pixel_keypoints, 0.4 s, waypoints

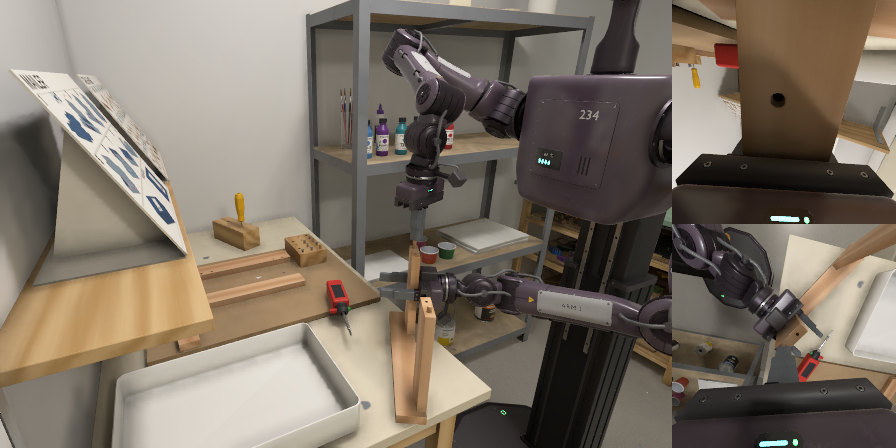R 177 23 837, 0 93 37, -73 25 -63, 0. L 112 139 874, -100 -4 8, -9 36 -93, 59. Base. Camera 574, -1 -93 -36

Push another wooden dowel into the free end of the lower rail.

R583445506 L600593500548600506547577495 B500500500
